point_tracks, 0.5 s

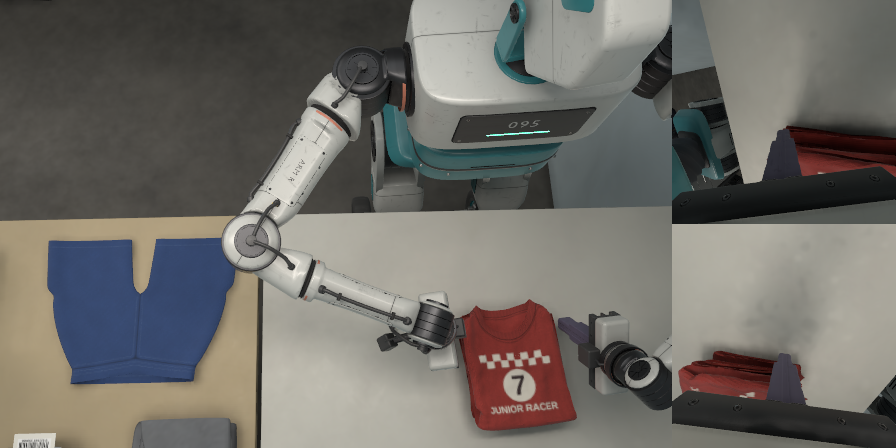R 214 221 1171, 26 26 93, -11 -95 29, 0. L 441 192 1156, -13 -18 98, 8 98 19, 0. Base. Camera 1246, -1 -29 -96
0: (438.8, 331.2, 1.059)
1: (446.1, 342.1, 1.168)
2: (444.4, 331.7, 1.174)
10: (600.6, 347.3, 1.039)
11: (565.8, 328.4, 1.158)
12: (565.7, 318.5, 1.154)
base: (0.000, 0.000, 0.000)

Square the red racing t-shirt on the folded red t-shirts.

0: (443.3, 330.3, 1.060)
1: (450.2, 341.2, 1.168)
2: (448.5, 330.9, 1.174)
10: (595.7, 347.7, 1.039)
11: (561.4, 328.8, 1.158)
12: (561.3, 318.9, 1.154)
